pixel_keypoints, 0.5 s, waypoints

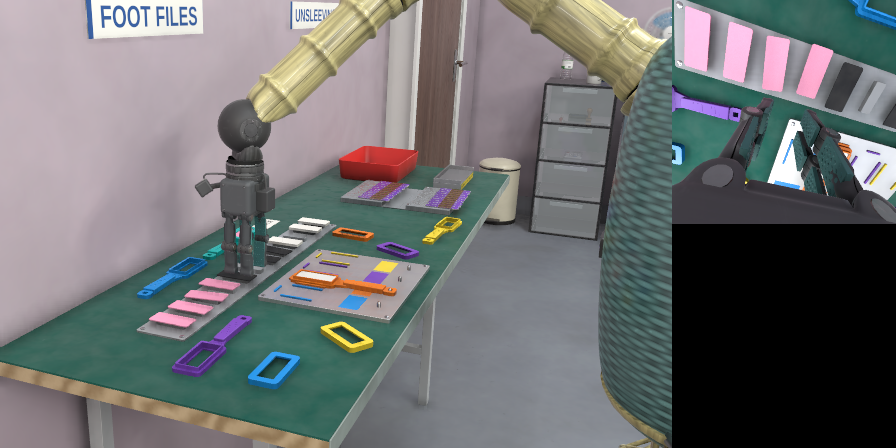R -155 61 1238, -3 96 29, 35 -26 90, 38. Camera 503, 3 -96 -29

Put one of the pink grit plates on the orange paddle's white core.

R358470457351582458369566460
